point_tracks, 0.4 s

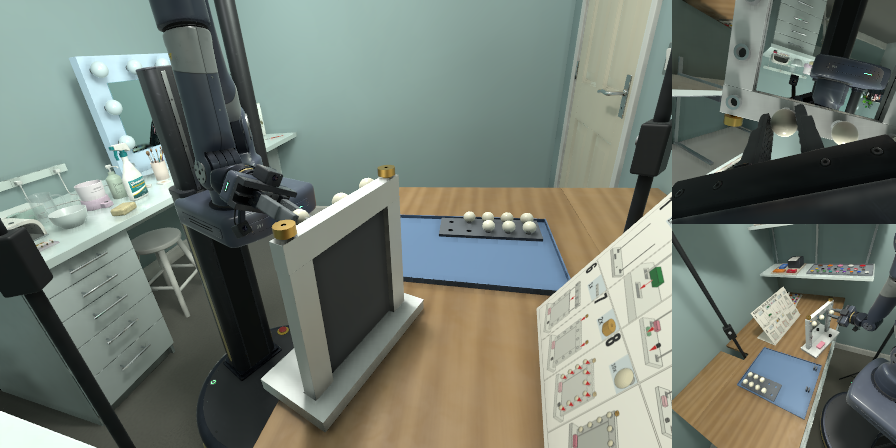R -55 -6 500, 70 43 -57, 59 9 80, 28. Base. Camera 454, -12 -90 -43
0: (250.6, 188.5, 0.568)
1: (285.7, 217.4, 0.481)
2: (308.1, 220.8, 0.519)
base: (0.000, 0.000, 0.000)

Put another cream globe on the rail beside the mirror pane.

0: (256.9, 189.4, 0.558)
1: (300.5, 220.2, 0.482)
2: (310.0, 221.6, 0.498)
